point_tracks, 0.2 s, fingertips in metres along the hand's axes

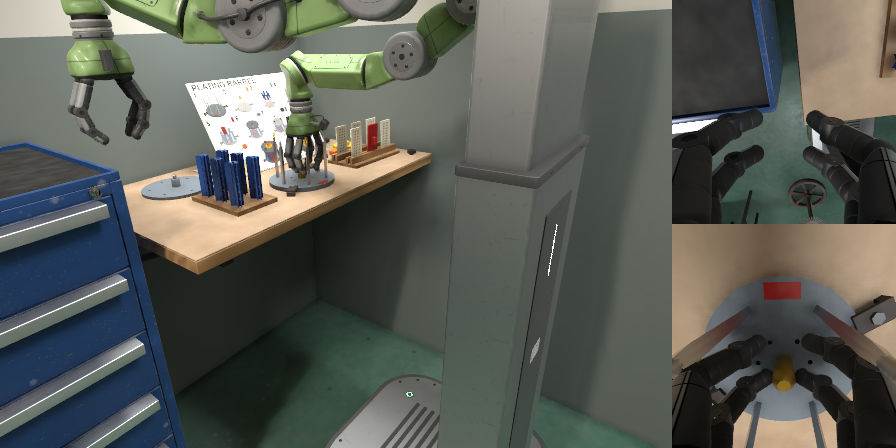R -84 -157 1208, 5 92 40, -63 34 -70, 30, tips 18 -23 147, 18 23 147, -18 17 148, -18 -18 148. L -381 -159 762, 4 92 40, 75 -29 60, 37, tips 18 27 147, 18 -26 146, -18 -26 146, -18 26 146. Base. Camera 1179, -4 -92 -40
0: (301.2, 122.0, 1.161)
1: (310.8, 163.7, 1.226)
2: (298.4, 168.2, 1.190)
3 thumb: (0.018, -0.023, 0.147)
4 index: (0.018, 0.023, 0.147)
5 middle: (-0.018, 0.017, 0.148)
6 ring: (-0.018, -0.018, 0.148)
10: (98.3, 58.1, 0.714)
11: (132.5, 129.1, 0.779)
12: (98.0, 134.5, 0.745)
13 thumb: (0.018, 0.027, 0.147)
14 index: (0.018, -0.026, 0.146)
15 middle: (-0.018, -0.026, 0.146)
16 ring: (-0.018, 0.026, 0.146)
base: (0.000, 0.000, 0.000)

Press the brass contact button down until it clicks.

0: (301.4, 121.1, 1.160)
1: (310.8, 162.9, 1.225)
2: (298.6, 167.3, 1.190)
5 middle: (-0.018, 0.015, 0.148)
6 ring: (-0.018, -0.014, 0.147)
10: (98.3, 58.1, 0.714)
11: (132.5, 129.1, 0.779)
12: (98.0, 134.5, 0.744)
14 index: (0.018, -0.027, 0.146)
15 middle: (-0.018, -0.027, 0.146)
16 ring: (-0.018, 0.027, 0.146)
